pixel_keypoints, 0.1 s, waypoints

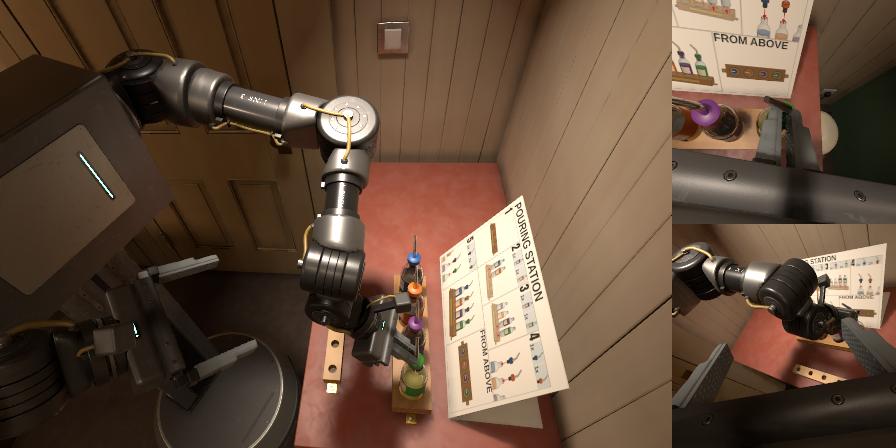R -137 100 489, 76 -21 61, 48 82 -32, 110. L 136 238 718, 69 58 43, -27 76 -60, 7. Base. Camera 944, -8 -63 -77

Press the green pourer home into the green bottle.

R285675500 L530648506572701508574686502 B500500500
